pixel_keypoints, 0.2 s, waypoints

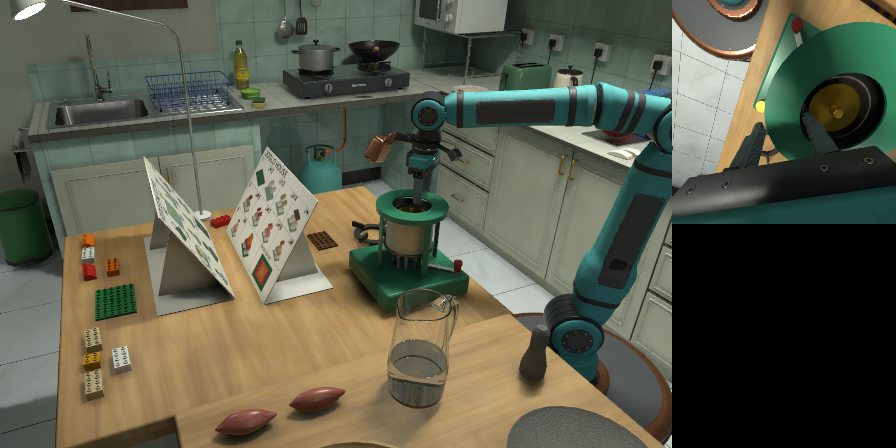R 225 -76 1390, 0 88 47, -48 41 -78, 54. Base. Camera 811, 1 -88 -47

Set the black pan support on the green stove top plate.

R588384495 B500500500
